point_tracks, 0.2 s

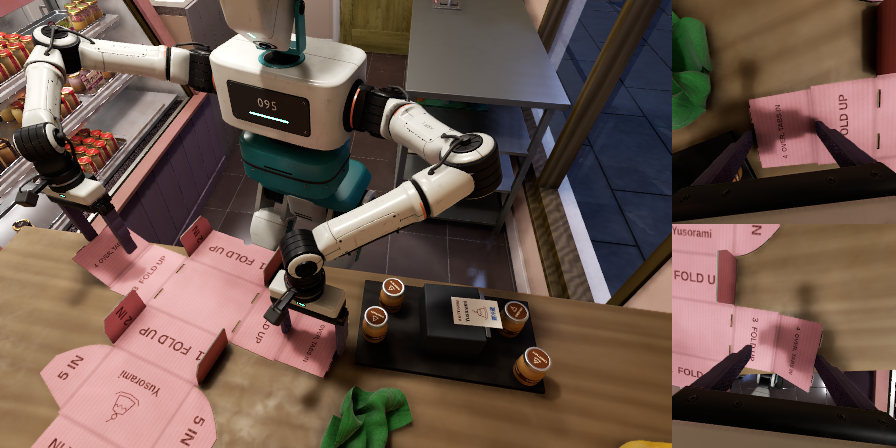R -509 37 904, 10 72 69, -91 -21 35, 114. L -46 228 813, 3 70 71, -92 -26 30, 111. Base. Camera 767, 1 -69 -73
0: (80.1, 199.2, 0.821)
1: (130.6, 246.3, 0.880)
2: (88.2, 233.2, 0.927)
10: (307.5, 302.2, 0.728)
11: (283.6, 324.8, 0.833)
12: (342.2, 346.9, 0.794)
base: (0.000, 0.000, 0.000)

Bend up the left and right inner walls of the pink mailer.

0: (80.8, 194.3, 0.802)
1: (136.3, 240.4, 0.848)
2: (97.4, 234.3, 0.907)
10: (306.5, 303.6, 0.734)
11: (283.9, 326.3, 0.839)
12: (342.4, 347.7, 0.798)
